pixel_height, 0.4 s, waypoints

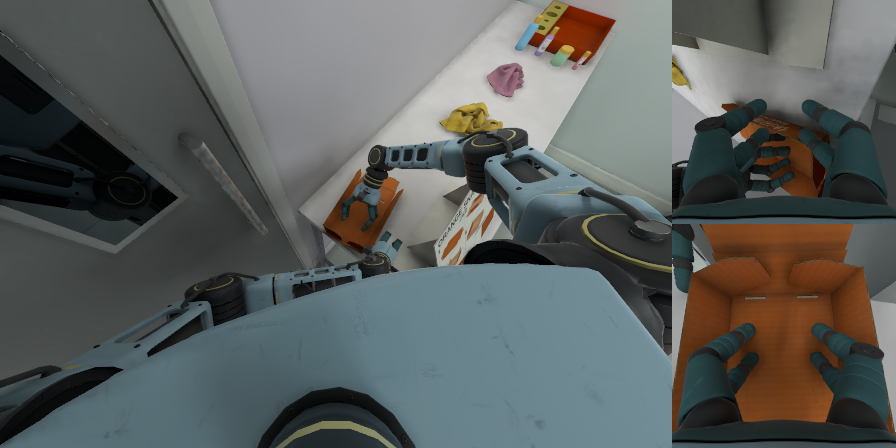R 66 690 322, -32 77 -55, -86 0 51, 58, tips 19 -37 131, 19 37 131, -19 39 131, -19 -38 131. L 147 656 214, 30 78 55, -53 61 -58, 36, tips 19 26 131, 19 -26 131, -19 -25 131, -19 25 130. Base. Head -17 66. Camera 718, 0 91 41, 100 0 0

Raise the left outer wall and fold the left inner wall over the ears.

R354222017499499500501t500500500i500500500m500488500r500509501 L379250058506489500501t500499500i500499500m500500500r500500501 B500500500 E501499
